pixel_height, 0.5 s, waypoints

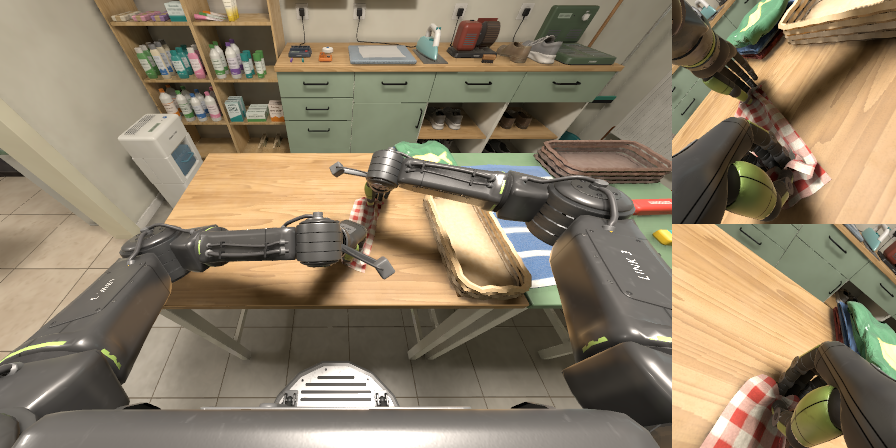R 101 466 473, 0 100 1, 19 -1 98, 6, tips 17 42 119, 21 59 122, 4 66 123, -12 68 121, -28 70 109. L 38 466 288, 1 100 4, -46 4 -89, 0, tips 18 -49 116, 21 -62 123, 4 -65 123, -13 -68 122, -28 -70 110. Base. Head 0 50. Camera 479, 0 77 64, 100 0 0

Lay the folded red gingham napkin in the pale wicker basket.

R369203013500500500497t499498503i500498502m500495501r500492500l500492500 L352255012500500500520t497521509i500496503m500499503r500501500l500501500 B500500500
